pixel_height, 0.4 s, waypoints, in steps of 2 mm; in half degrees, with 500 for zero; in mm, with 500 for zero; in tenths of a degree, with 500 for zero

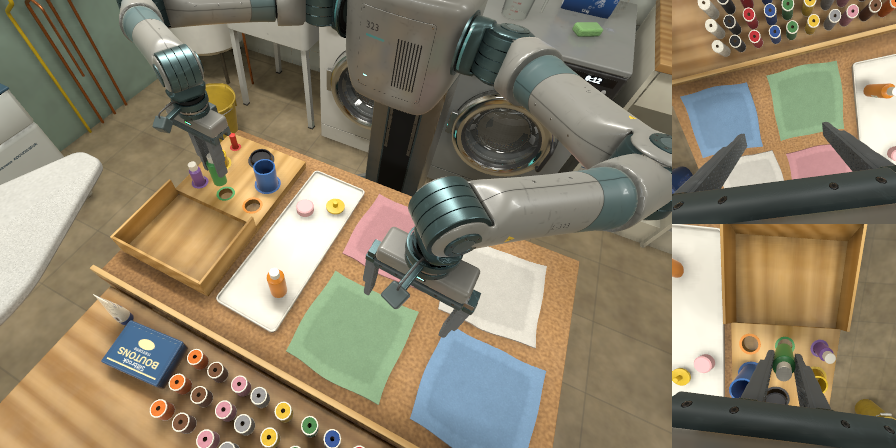R -280 653 609, 0 100 0, -85 0 53, 33. L 128 580 231, 0 100 0, -85 0 53, 128. Base. Camera 1585, 1 82 57, 100 -2 0

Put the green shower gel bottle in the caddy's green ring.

R219178442500500500496 L406306502 B500500500
